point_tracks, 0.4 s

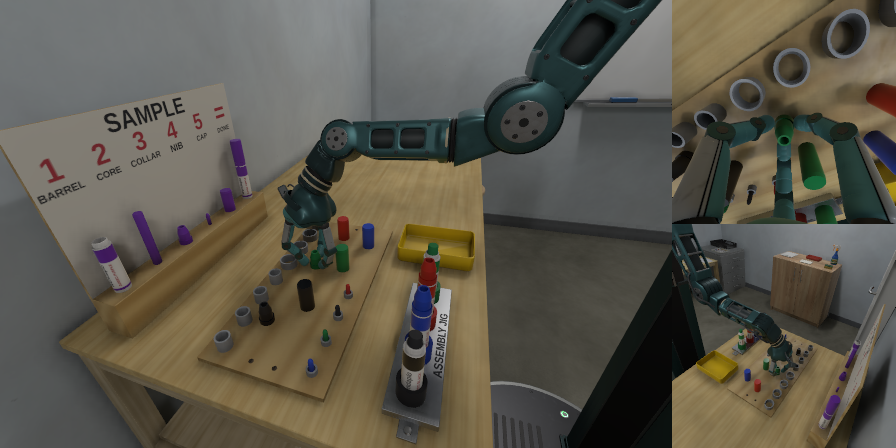R -42 68 656, 7 87 50, 98 -14 12, 28, tips 0 -22 152, 19 11 152, -19 11 152. Base. Camera 406, -6 -86 -50
0: (308.5, 204.0, 0.596)
1: (303.1, 258.1, 0.653)
2: (326.1, 254.5, 0.659)
3: (0.000, -0.022, 0.152)
4: (0.019, 0.011, 0.152)
5: (-0.019, 0.011, 0.152)
base: (0.000, 0.000, 0.000)

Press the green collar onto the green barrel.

0: (308.5, 204.0, 0.596)
1: (305.2, 257.8, 0.654)
2: (323.8, 254.9, 0.658)
3: (0.000, -0.017, 0.152)
4: (0.015, 0.009, 0.152)
5: (-0.015, 0.009, 0.152)
